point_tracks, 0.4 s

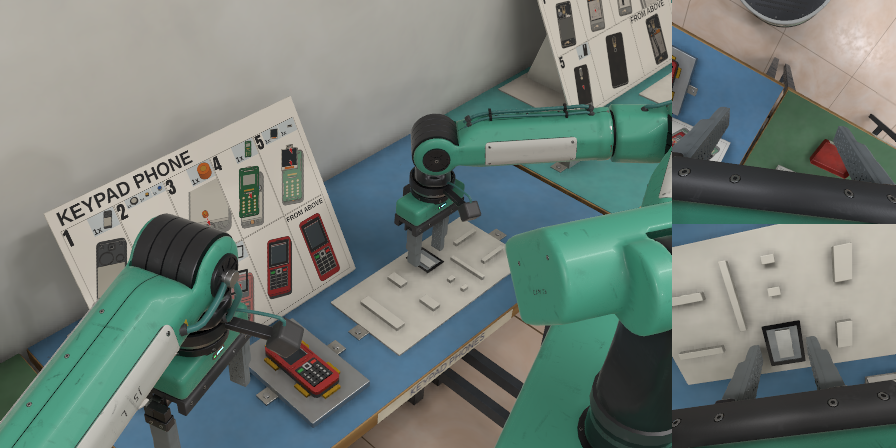R 147 42 1434, 0 77 64, -73 44 -52, 46. L -130 192 890, 0 77 64, -46 57 -68, 110. Camera 987, 0 -77 -64
0: (430.2, 190.6, 1.357)
1: (438.7, 239.7, 1.452)
2: (411.1, 258.3, 1.417)
10: (194.2, 331.8, 0.813)
11: (168.2, 462.0, 0.846)
12: (240.9, 369.8, 0.934)

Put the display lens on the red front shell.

0: (429.3, 196.0, 1.363)
1: (437.9, 244.5, 1.458)
2: (410.3, 263.1, 1.423)
10: (194.4, 331.9, 0.813)
11: (168.3, 462.1, 0.846)
12: (241.0, 369.8, 0.934)
